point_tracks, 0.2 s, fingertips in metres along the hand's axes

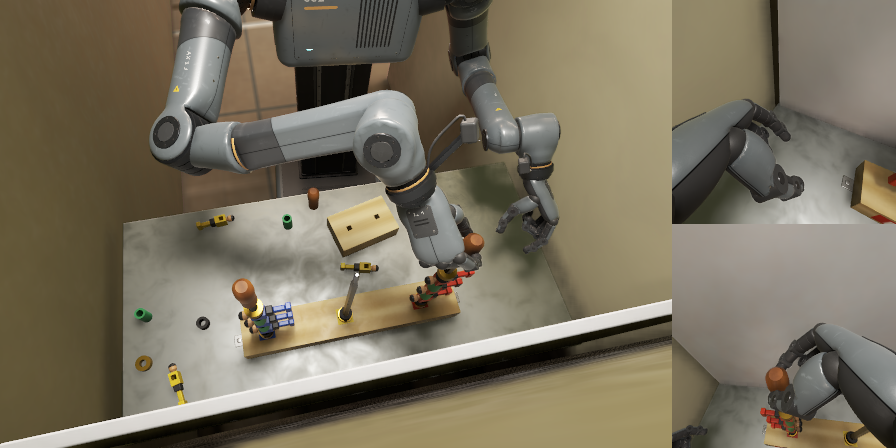R 193 33 601, 60 21 77, 3 96 -28, 13, tips 17 25 123, 25 64 125, 6 45 64, -14 43 57. L 387 27 880, -42 71 56, -83 -56 9, 32, tips 17 -13 123, 27 -80 125, 6 -44 75, -13 -40 66. Camera 949, 4 -41 -91
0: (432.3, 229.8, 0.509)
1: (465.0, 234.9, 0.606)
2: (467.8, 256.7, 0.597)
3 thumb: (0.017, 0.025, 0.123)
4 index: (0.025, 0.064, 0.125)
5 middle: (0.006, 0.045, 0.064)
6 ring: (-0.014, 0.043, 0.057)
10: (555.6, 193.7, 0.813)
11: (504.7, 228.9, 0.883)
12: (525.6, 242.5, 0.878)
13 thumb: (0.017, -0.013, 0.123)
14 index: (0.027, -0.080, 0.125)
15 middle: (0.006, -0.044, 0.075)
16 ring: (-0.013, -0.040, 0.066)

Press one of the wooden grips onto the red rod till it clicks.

0: (430.1, 233.3, 0.519)
1: (463.1, 242.0, 0.614)
2: (464.8, 255.0, 0.609)
3 thumb: (0.022, 0.062, 0.108)
4 index: (0.022, 0.029, 0.106)
6 ring: (-0.013, 0.043, 0.057)
10: (555.6, 193.8, 0.813)
11: (504.7, 228.9, 0.883)
12: (525.6, 242.5, 0.878)
14 index: (0.026, -0.080, 0.125)
